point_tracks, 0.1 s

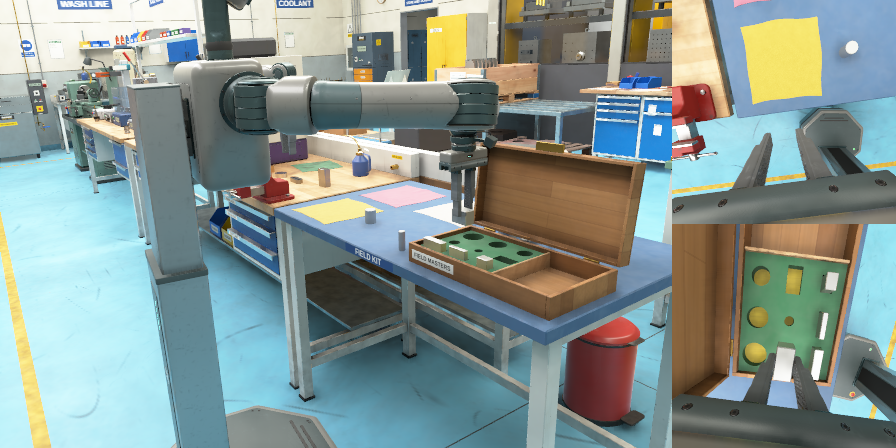R 343 -37 1501, 5 95 29, -86 20 -48, 30. L -163 -257 1933, 5 95 29, 54 22 -81, 41. Base. Camera 566, -5 -95 -30
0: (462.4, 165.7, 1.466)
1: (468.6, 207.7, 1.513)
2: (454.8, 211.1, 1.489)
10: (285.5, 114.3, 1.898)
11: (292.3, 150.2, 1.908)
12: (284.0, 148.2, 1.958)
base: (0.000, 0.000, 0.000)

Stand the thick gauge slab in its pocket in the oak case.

0: (480.4, 169.1, 1.409)
1: (485.1, 213.0, 1.453)
2: (474.2, 215.9, 1.434)
10: (285.4, 114.5, 1.898)
11: (292.1, 150.4, 1.909)
12: (283.9, 148.4, 1.958)
